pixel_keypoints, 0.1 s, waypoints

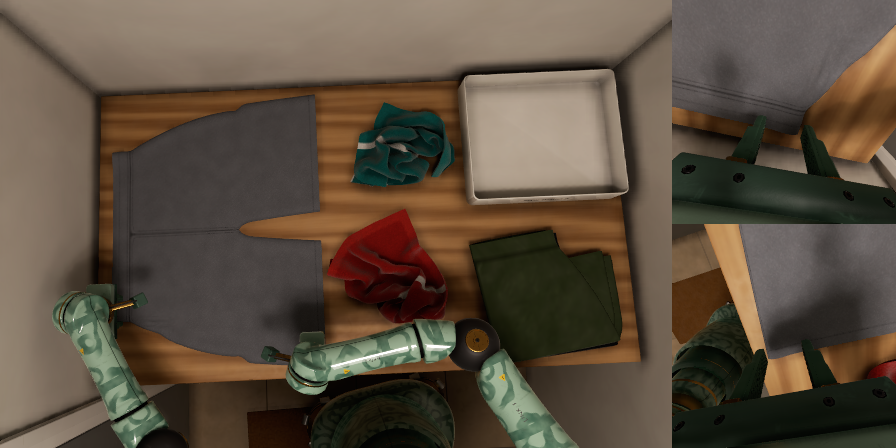R -45 284 1150, 0 14 99, -4 -99 14, 44. L -479 190 1165, -10 13 99, 6 99 -13, 45. Base. Camera 2025, 0 -14 -99

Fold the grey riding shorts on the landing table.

R477702523480715521478671521 L268630522286646521285608520 B499500500
